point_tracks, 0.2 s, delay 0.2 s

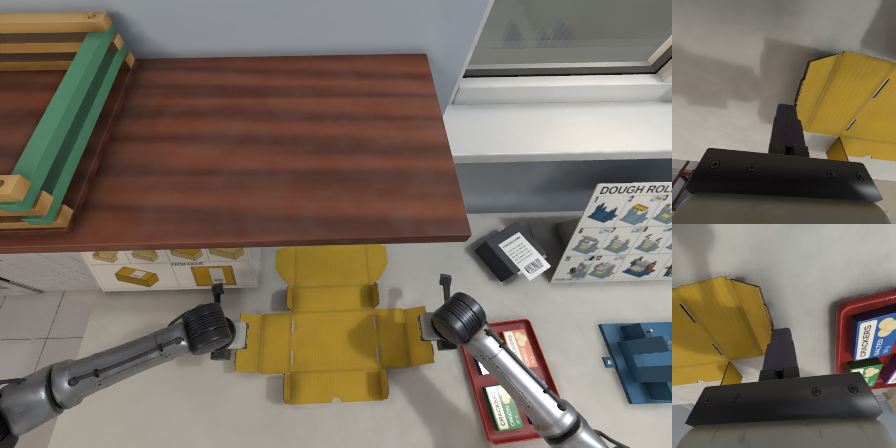R 234 257 747, 1 46 89, 100 -4 1, 0. L -244 275 738, -1 46 89, 100 -3 3, 0. Base. Head 0 63. Camera 846, 0 -45 -89
0: (448.7, 321.8, 0.640)
1: (428.7, 330.7, 0.747)
2: (437.0, 330.3, 0.747)
10: (215.4, 331.8, 0.631)
11: (236.3, 339.2, 0.738)
12: (227.8, 339.5, 0.737)
base: (0.000, 0.000, 0.000)
head: (0.001, 1.099)

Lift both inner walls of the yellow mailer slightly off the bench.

0: (453.3, 322.4, 0.646)
1: (432.3, 331.0, 0.752)
2: (440.6, 330.7, 0.753)
10: (210.2, 332.8, 0.636)
11: (232.3, 339.9, 0.743)
12: (223.9, 340.3, 0.743)
